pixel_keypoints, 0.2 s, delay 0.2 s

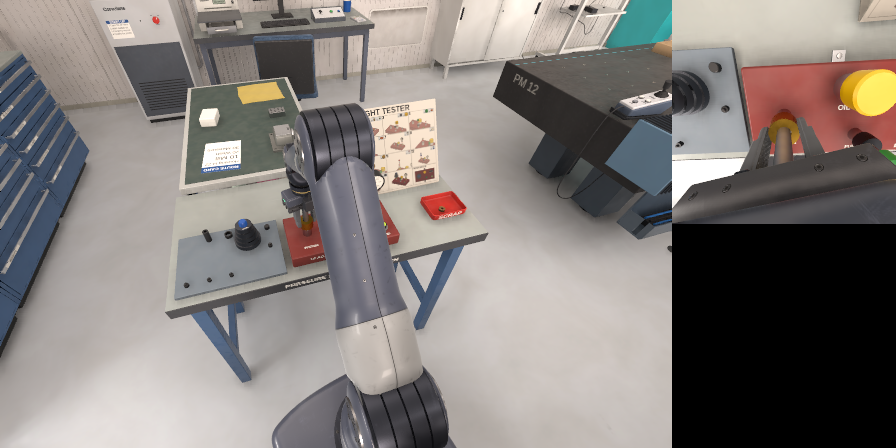R -88 -12 895, -1 67 74, 86 -37 34, 38. Camera 1552, 0 -68 -73

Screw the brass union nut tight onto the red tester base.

R466447498458500494480486500
